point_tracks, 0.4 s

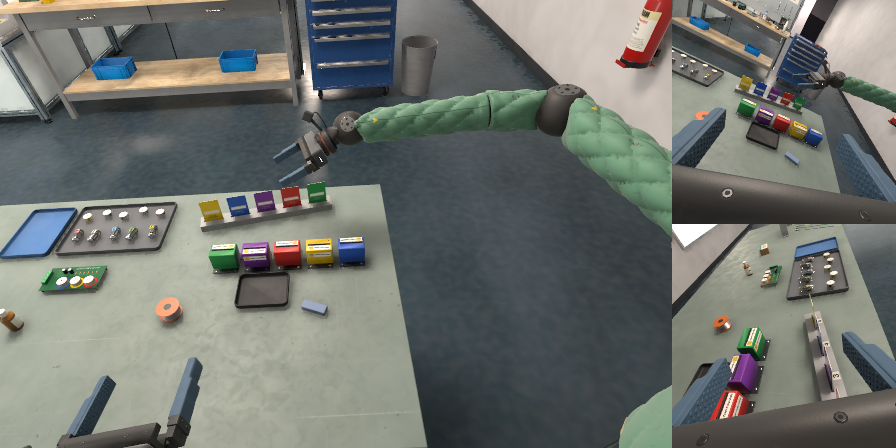R -144 -144 1028, -86 49 12, -25 -61 75, 110. L -228 189 471, -2 -56 83, 96 -24 -14, 110. Camera 791, -5 -72 -69
0: (319.5, 145.3, 1.014)
1: (284.4, 181.8, 0.980)
2: (277.3, 156.8, 1.077)
10: (99.1, 490.7, 0.372)
11: (195.8, 368.8, 0.462)
12: (100.1, 388.3, 0.480)

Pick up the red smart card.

0: (325.9, 139.0, 1.054)
1: (297.3, 179.8, 1.040)
2: (290.8, 155.4, 1.136)
10: (99.0, 490.1, 0.372)
11: (195.8, 368.4, 0.462)
12: (100.0, 387.8, 0.480)
